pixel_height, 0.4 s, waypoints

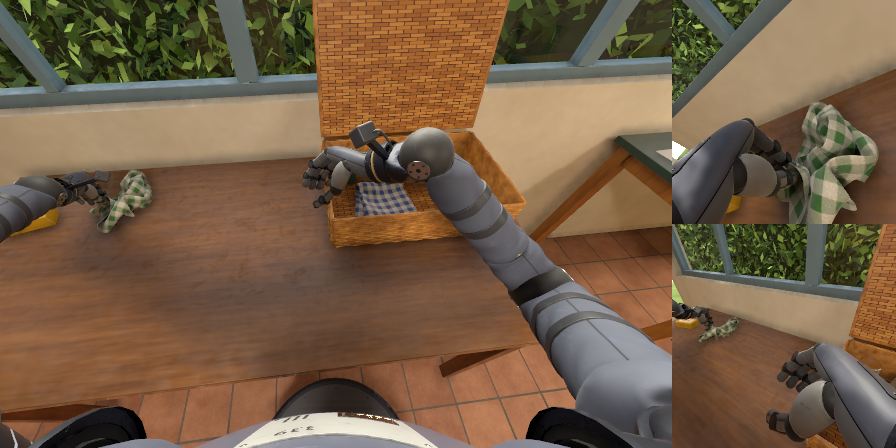R -43 353 355, -62 77 -17, -36 -9 93, 36, tips 15 22 124, 21 73 125, 4 72 125, -12 73 121, -28 75 109. L -674 536 510, -13 97 22, 51 26 -82, 0, tips 15 -40 126, 22 -53 126, 4 -53 127, -12 -47 122, -28 -49 109. Base. Head 0 52. Camera 594, 0 79 62, 100 0 0

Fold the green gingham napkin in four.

R313191241500500500499t500500500i500500500m500500500r500500500l500500500 L096193087501504496500t502475490i498515494m501508496r500500500l500500500 B500500500
